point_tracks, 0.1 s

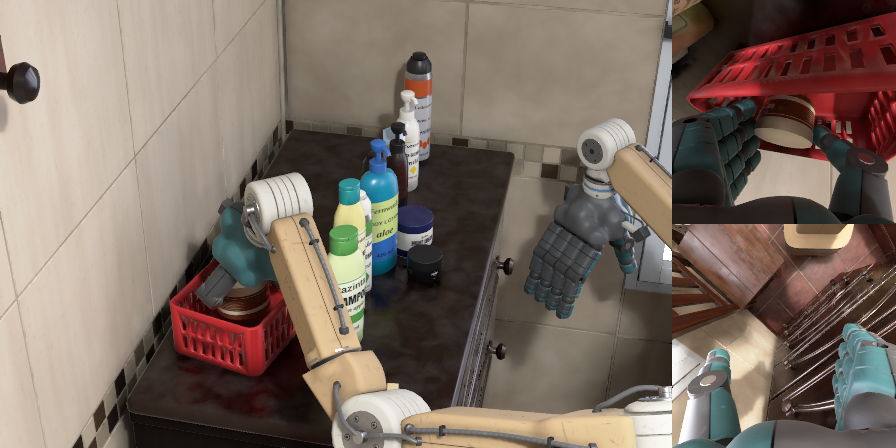R 447 94 1982, 1 85 53, -86 28 -44, 156, tips 0 -96 181, 43 93 184, 14 93 184, -14 93 184, -43 93 184. L -147 78 1701, -27 40 88, -66 59 -47, 77, tips 0 53 180, 43 -50 183, 14 -50 183, -14 -50 183, -43 -50 183. Camera 2237, -1 -85 -53
0: (595.2, 218.6, 1.919)
1: (624.7, 261.6, 2.021)
2: (549.2, 291.7, 1.944)
3: (0.000, -0.096, 0.181)
4: (0.043, 0.093, 0.184)
5: (0.014, 0.093, 0.184)
6: (-0.014, 0.093, 0.184)
7: (-0.043, 0.093, 0.184)
10: (254.7, 244.6, 1.595)
11: (215.8, 294.2, 1.678)
12: (260.5, 255.6, 1.723)
13: (0.000, 0.053, 0.180)
14: (0.043, -0.050, 0.183)
15: (0.014, -0.050, 0.183)
16: (-0.014, -0.050, 0.183)
17: (-0.043, -0.050, 0.183)

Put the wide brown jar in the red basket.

0: (595.3, 218.6, 1.919)
1: (624.8, 261.5, 2.020)
2: (549.3, 291.7, 1.944)
10: (255.0, 247.1, 1.598)
11: (219.5, 293.3, 1.684)
12: (257.4, 260.6, 1.723)
13: (0.000, 0.033, 0.178)
14: (0.043, -0.041, 0.182)
15: (0.014, -0.041, 0.182)
16: (-0.014, -0.041, 0.182)
17: (-0.043, -0.041, 0.182)
